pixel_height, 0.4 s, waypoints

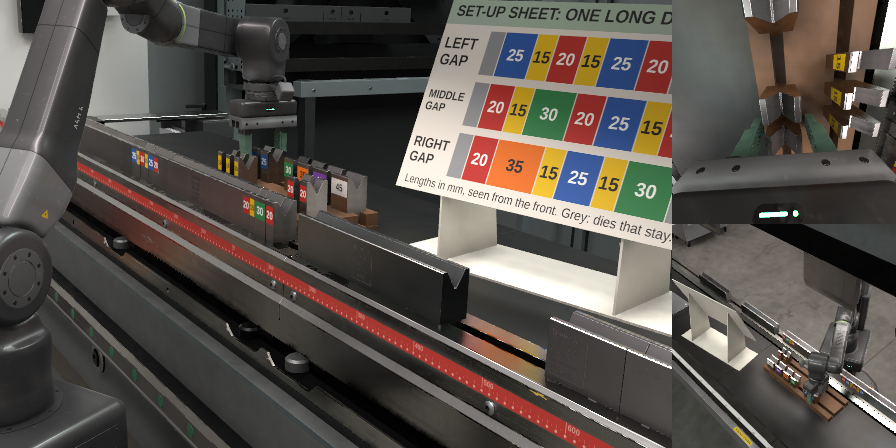R -122 292 1500, 0 100 0, -83 0 -56, 55. Base. Camera 339, 1 25 97, 100 -3 0

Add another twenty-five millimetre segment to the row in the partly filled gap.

R262166046500500499471
